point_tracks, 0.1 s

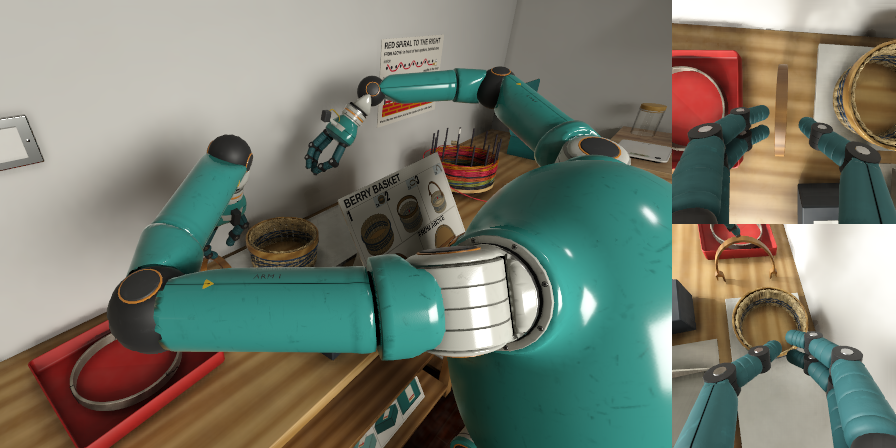R -54 -147 958, -61 78 16, -58 -57 58, 4, tips 0 -11 146, 12 10 146, -12 10 147. L -244 44 784, -28 67 68, 68 -36 64, 30, tips 0 24 146, 12 -23 147, -12 -23 147. Base. Camera 609, 0 -87 -50
0: (342.6, 127.9, 0.940)
1: (316.8, 168.2, 0.952)
2: (311.7, 163.8, 0.965)
3: (0.000, -0.011, 0.146)
4: (0.012, 0.010, 0.146)
5: (-0.012, 0.010, 0.147)
10: (224.0, 203.5, 0.702)
11: (229.8, 239.2, 0.800)
12: (209.1, 248.6, 0.768)
13: (0.000, 0.024, 0.146)
14: (0.012, -0.023, 0.147)
15: (-0.012, -0.023, 0.147)
base: (0.000, 0.000, 0.000)

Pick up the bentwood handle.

0: (342.6, 128.3, 0.940)
1: (316.8, 168.6, 0.952)
2: (311.8, 164.2, 0.966)
4: (0.012, 0.010, 0.147)
10: (225.2, 208.9, 0.702)
11: (229.4, 244.4, 0.798)
12: (211.1, 252.9, 0.770)
13: (0.000, 0.019, 0.144)
14: (0.012, -0.019, 0.146)
15: (-0.012, -0.019, 0.146)
